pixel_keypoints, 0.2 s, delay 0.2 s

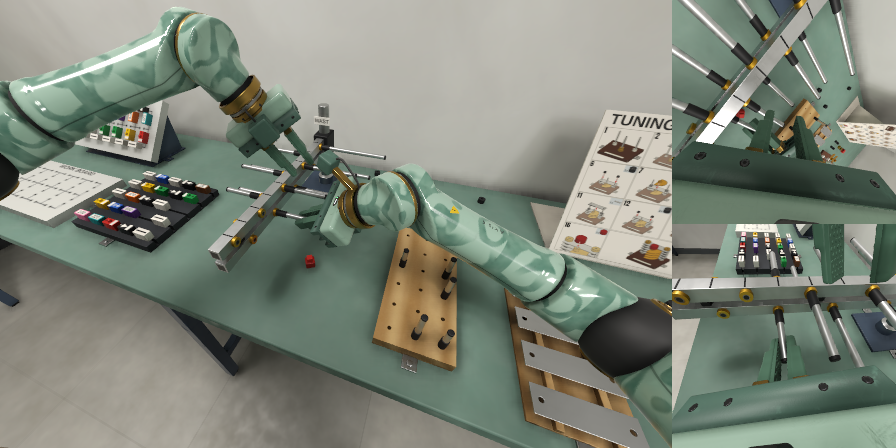R -61 -9 474, -71 13 69, 33 -81 49, 9. L -69 -113 459, 50 52 69, 84 -50 -22, 28. Base. Head 17 43. Camera 431, 0 -73 -68

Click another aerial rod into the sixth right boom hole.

R515476499464507489474477509 L416328500 B500500499
